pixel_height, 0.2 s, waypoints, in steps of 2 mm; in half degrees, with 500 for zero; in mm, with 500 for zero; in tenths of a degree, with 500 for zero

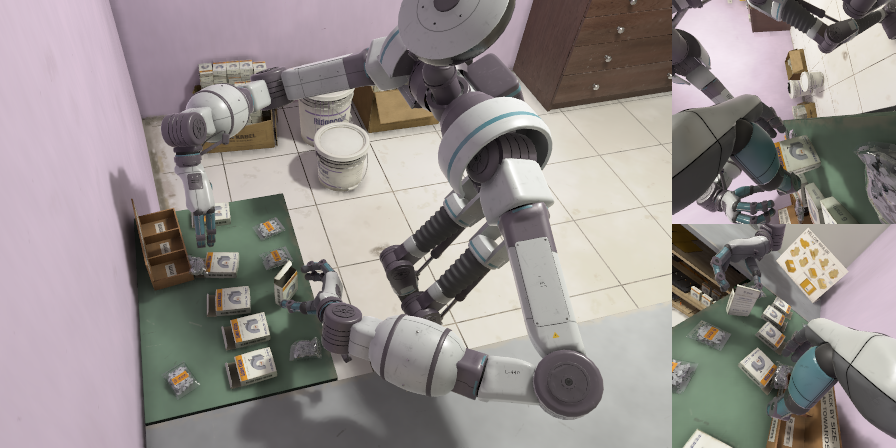R -305 1108 981, -8 100 -1, 26 1 -96, 86, tips 21 5 154, 30 111 155, 6 111 154. L -57 1166 829, -76 50 43, -50 0 -87, 84, tips 22 -7 153, 30 -110 155, 6 -111 154. Base. Camera 2036, 2 74 67, 100 -3 0

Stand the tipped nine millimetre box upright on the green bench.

R204225464500500500500t500500500i500500500m500500501 L289288426499499499498t500500500i500501500m500503500 B500500500
